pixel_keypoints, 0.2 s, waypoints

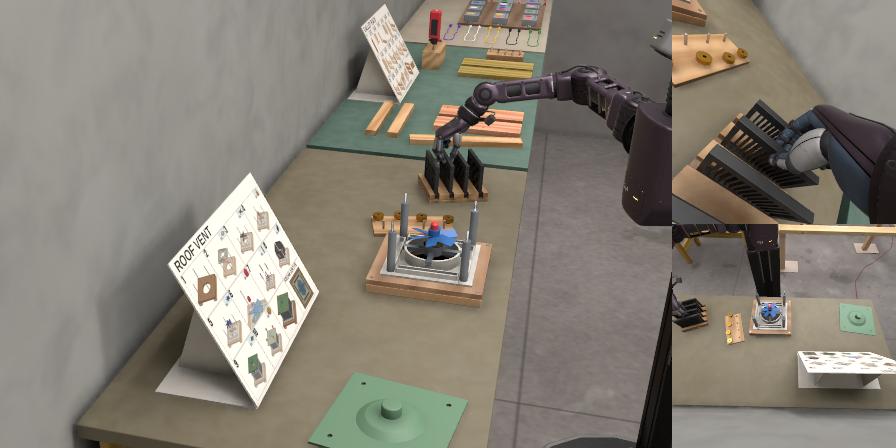R 300 -175 2388, -1 91 42, -99 4 -12, 4, tips 14 31 105, 19 47 105, 5 47 104, -8 34 56, -17 33 50. Base. Camera 951, 2 -90 -43

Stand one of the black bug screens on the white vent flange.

R613323495613386495607386495t502527488i498487494m499488493r500500500l500500500 B500500500
